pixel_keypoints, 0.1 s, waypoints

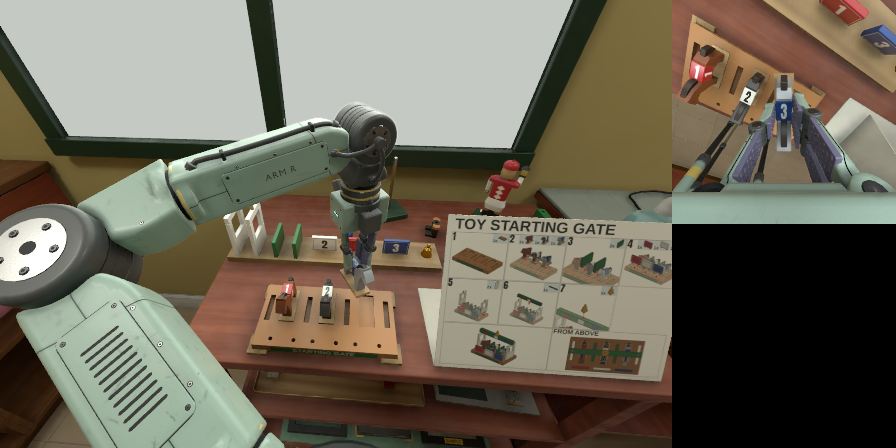R 39 66 528, 0 78 62, 91 -26 33, 20. Base. Camera 529, 0 -78 -62

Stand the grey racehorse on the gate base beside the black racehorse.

R513464528504545520517533528 B500500500
